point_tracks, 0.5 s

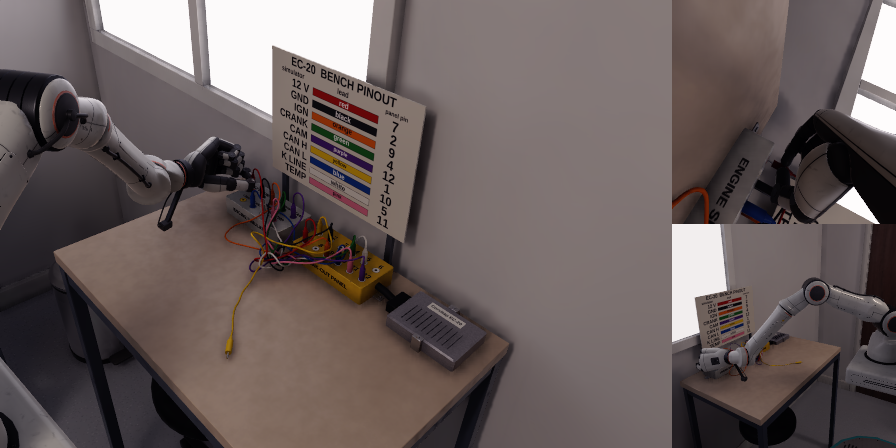R -198 -110 1372, 92 13 38, -26 -52 81, 0, tips 25 54 154, 26 79 156, 9 64 89, -15 62 79, -32 60 72. Base. Camera 778, 6 -82 -57
0: (206.0, 170.4, 1.327)
1: (255.5, 180.3, 1.364)
2: (254.3, 176.6, 1.381)
3: (0.025, 0.054, 0.154)
4: (0.026, 0.079, 0.156)
5: (0.009, 0.064, 0.089)
6: (-0.015, 0.062, 0.079)
7: (-0.032, 0.060, 0.072)
base: (0.000, 0.000, 0.000)

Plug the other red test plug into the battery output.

0: (205.5, 173.1, 1.330)
1: (254.9, 183.0, 1.367)
2: (253.7, 179.3, 1.383)
3: (0.030, 0.077, 0.141)
4: (0.030, 0.059, 0.143)
7: (-0.031, 0.059, 0.072)
